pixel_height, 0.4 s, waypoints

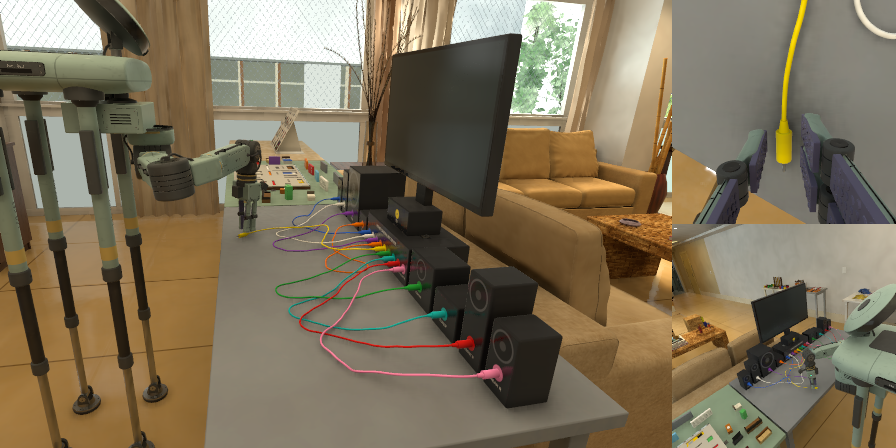R -285 447 1303, -4 100 -5, 77 0 -64, 26. Base. Camera 487, 1 32 95, 100 -4 0

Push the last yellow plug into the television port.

R245230017500500500500 B500500500
